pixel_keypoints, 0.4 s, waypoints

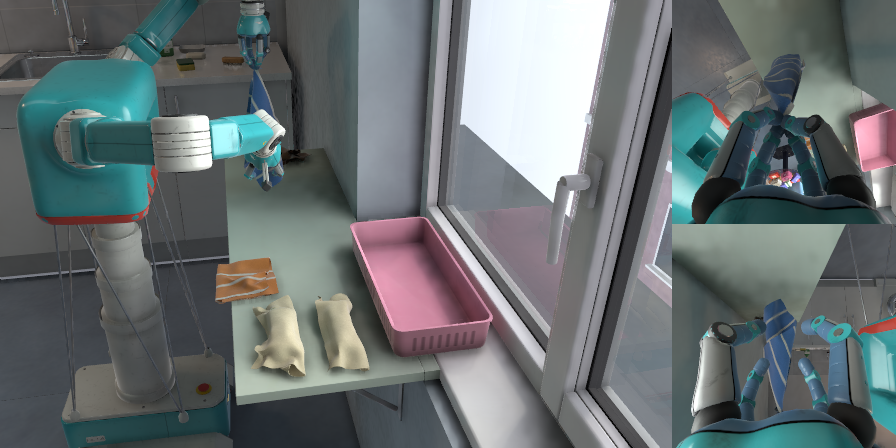R -179 -146 1490, -13 22 97, -78 -62 4, 55, tips 0 -34 123, 34 0 124, 0 34 123, -34 0 123. L -211 -420 1612, 0 88 47, 87 -23 44, 0, tips 0 3 121, 10 0 122, 0 -5 124, -6 0 124. Base. Camera 768, -1 -88 -47

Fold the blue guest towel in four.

R427383500t500500501i500500500m500500500r500500500 L416190500t500481486i471500478m500530473r532500473 B500500500
